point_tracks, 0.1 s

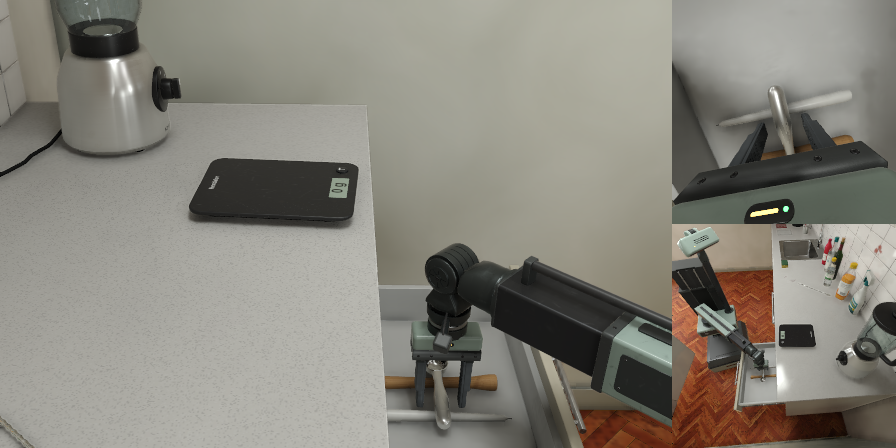R 179 296 1329, -1 88 47, -100 -1 1, 60. Camera 1418, 1 -87 -49
0: (444.9, 339.5, 1.273)
1: (463.2, 397.1, 1.329)
2: (416.4, 396.5, 1.329)

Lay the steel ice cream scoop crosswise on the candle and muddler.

0: (445.2, 336.3, 1.269)
1: (463.4, 394.1, 1.325)
2: (416.6, 393.5, 1.326)
